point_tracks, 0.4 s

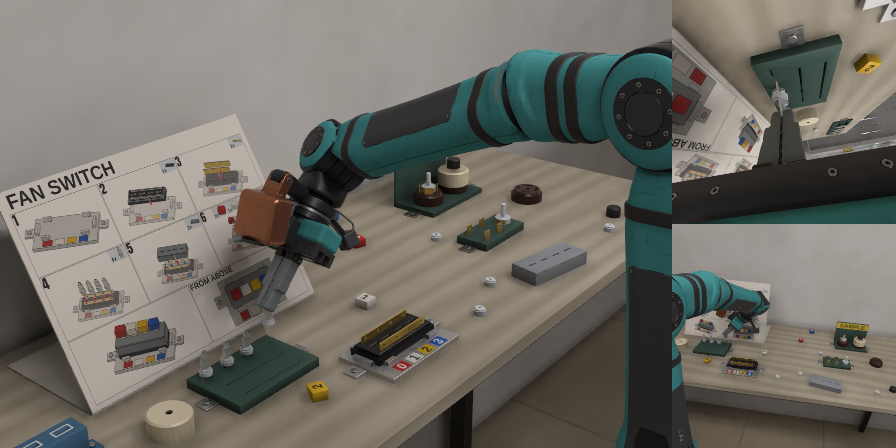R -93 104 1367, -42 89 -18, 76 24 -61, 1. Camera 715, -3 -92 -39
0: (304.3, 221.2, 1.388)
1: (261.3, 297.6, 1.373)
2: (272.2, 301.9, 1.361)

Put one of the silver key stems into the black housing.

0: (370.4, 205.3, 1.362)
1: (327.3, 283.0, 1.346)
2: (338.8, 287.1, 1.334)
